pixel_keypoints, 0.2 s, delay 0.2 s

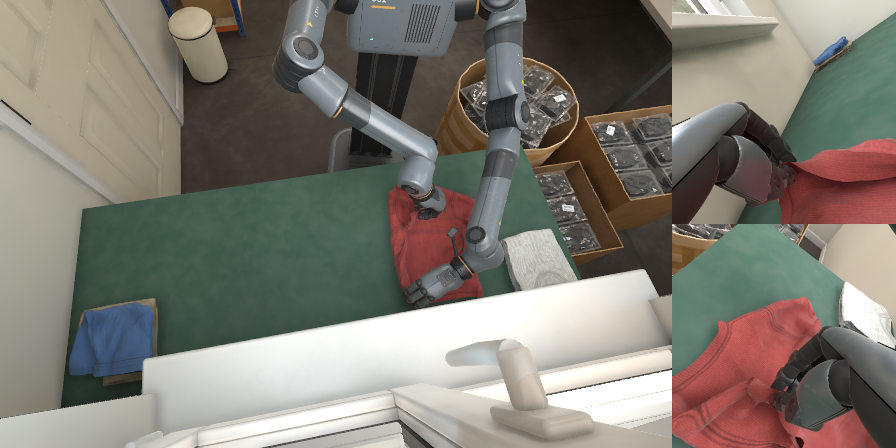R 240 -48 996, -23 36 90, 97 7 22, 0, tips 16 43 121, 24 56 124, 6 56 124, -13 51 121. L 205 188 928, -40 53 75, 74 -29 61, 0, tips 18 -45 121, 25 -59 124, 6 -56 124, -13 -52 121. Base. Camera 974, 1 -38 -93

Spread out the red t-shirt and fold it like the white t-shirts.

R608452524582477519588479520t506529484i498480491m500489495r500500500 L607574514579599509574604509t504473485i498521491m500509496r500500500 B500500500
